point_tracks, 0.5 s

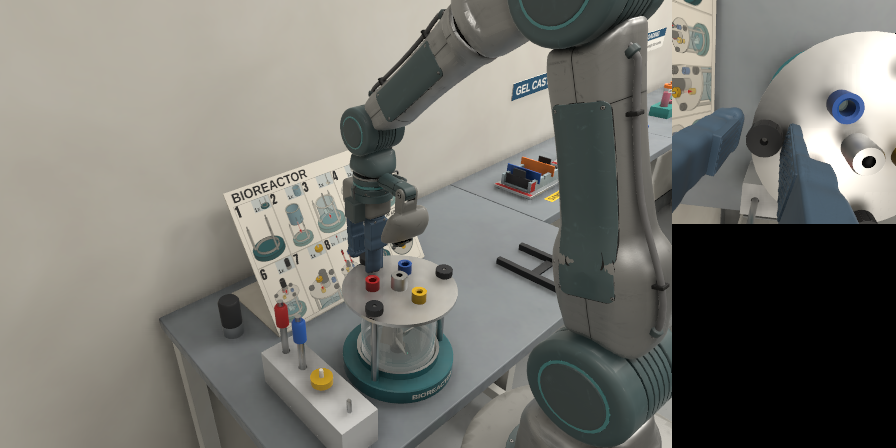R 64 68 912, 4 87 49, 51 41 -76, 36. Base. Camera 698, -4 -87 -49
0: (371.3, 201.2, 0.853)
1: (362.6, 254.6, 0.933)
2: (380.5, 269.3, 0.890)
base: (0.000, 0.000, 0.000)

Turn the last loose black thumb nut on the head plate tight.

0: (374.5, 196.5, 0.866)
1: (359.6, 258.0, 0.923)
2: (390.2, 254.6, 0.928)
